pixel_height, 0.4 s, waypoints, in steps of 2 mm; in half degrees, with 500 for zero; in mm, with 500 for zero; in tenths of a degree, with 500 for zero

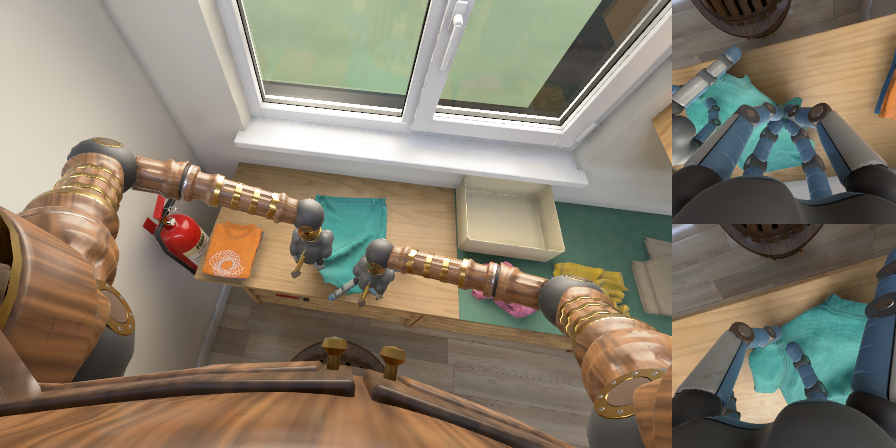R 119 1036 311, 0 100 0, -36 0 93, 16, tips 0 -18 179, 144 0 160, 0 18 178, -146 0 157. L -71 922 364, -1 100 0, -91 -1 -41, 4, tips 0 12 179, 11 -3 179, 1 -11 179, -14 0 179. Base. Camera 1895, 0 88 47, 100 0 0

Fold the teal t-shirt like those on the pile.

R368282428500500500484t500510500i502500498m500493501r500500500 L313257487500500500496t500472481i463503472m499538470r538500472 B500500500
